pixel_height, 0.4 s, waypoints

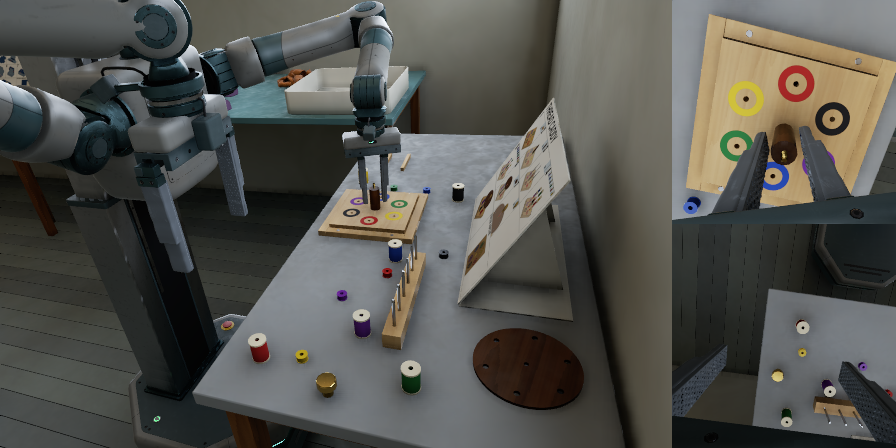R -196 303 531, 0 100 0, 33 0 95, 128. L 44 528 1031, 0 100 0, -100 0 -6, 36. Base. Camera 583, -5 50 86, 100 10 0

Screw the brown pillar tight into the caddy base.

R211231280 L374196055500386500500 B500500500
